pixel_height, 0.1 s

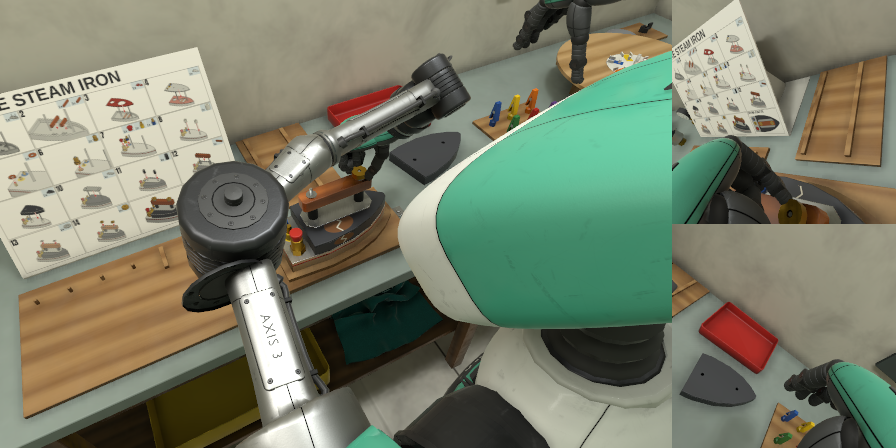R 319 352 650, 0 100 0, -45 0 89, 96, tips 15 -12 123, 21 106 124, 4 106 125, -13 107 122, -28 104 102. L 29 505 570, -4 100 3, 93 5 -37, 10, tips 15 -29 124, 15 -63 125, 7 -45 62, -10 -43 56, -22 -42 51. Base. Camera 655, -1 75 67, 100 2 0

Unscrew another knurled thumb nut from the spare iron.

R547056303500500500500 L358169151499460501490t501494499i500504499m500500500r500500500l500500500 B500500500
